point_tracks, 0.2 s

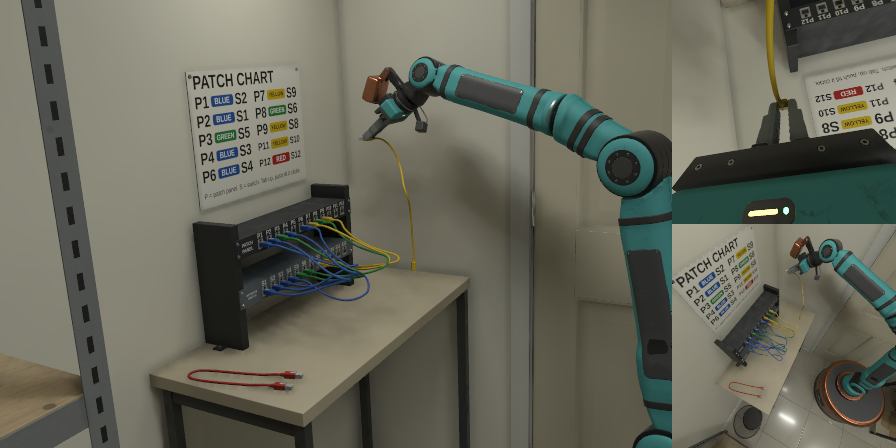R 89 -234 1784, -64 57 52, -49 22 -84, 13. Camera 599, -6 -97 -23
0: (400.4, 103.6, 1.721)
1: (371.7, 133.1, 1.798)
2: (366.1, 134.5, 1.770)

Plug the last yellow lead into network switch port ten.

0: (400.0, 102.7, 1.727)
1: (371.0, 131.9, 1.802)
2: (367.3, 132.8, 1.785)
